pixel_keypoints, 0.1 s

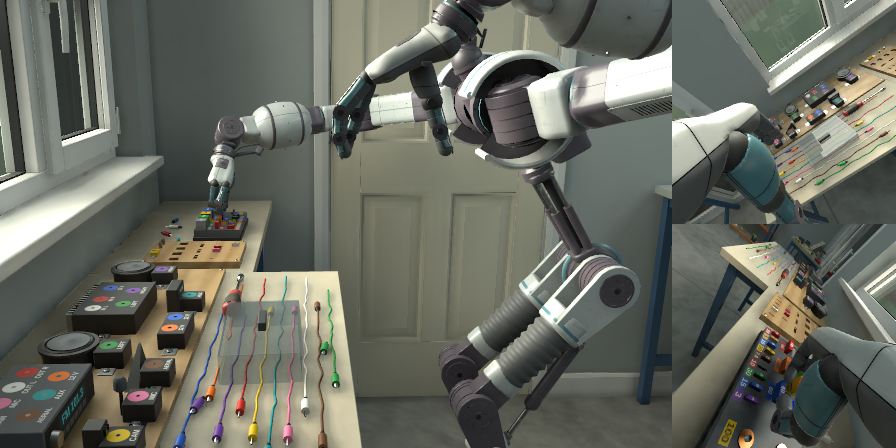R -337 -30 1871, -14 96 22, -5 22 -97, 10, tips 25 36 133, 26 78 135, 9 54 88. L 84 -114 921, 0 97 25, 100 0 -1, 119, tips 22 14 152, 30 -130 154, 6 -130 154. Base. Camera 487, 0 -97 -25

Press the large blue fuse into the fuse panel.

R388417498385476501382479496t500498500i500502500m500500500 L560251500 B500500500
